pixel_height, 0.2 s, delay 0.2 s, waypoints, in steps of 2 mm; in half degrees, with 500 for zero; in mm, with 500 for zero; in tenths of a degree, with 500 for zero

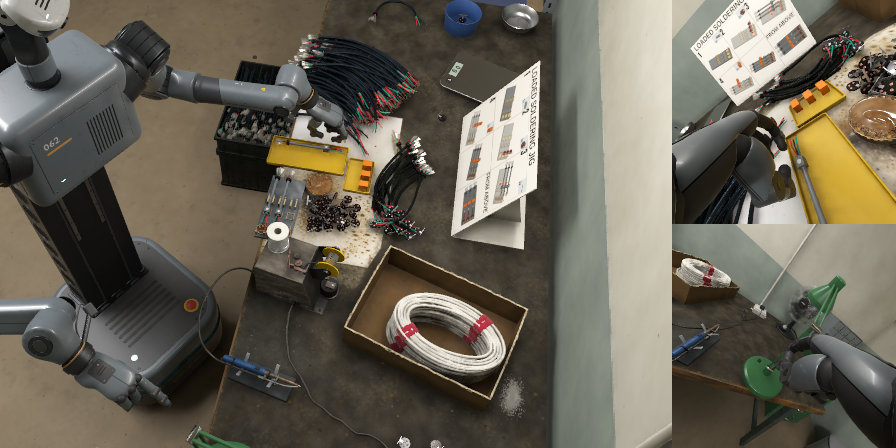R -329 1367 464, 23 96 -13, 85 -26 -46, 0, tips 35 77 94, 30 110 120, 6 40 64, -13 37 60. L 44 1530 1265, -1 100 0, -100 -1 7, 10, tips 17 -28 107, 26 -65 109, 6 -44 75, -13 -40 66. Base. Camera 2322, 4 84 54, 100 -4 0

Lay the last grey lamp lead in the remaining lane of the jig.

R137395478t500500500i500500499m500500500r500500500 L326142389500497500501t500501500i500500500m500501499r500500500 B500500500
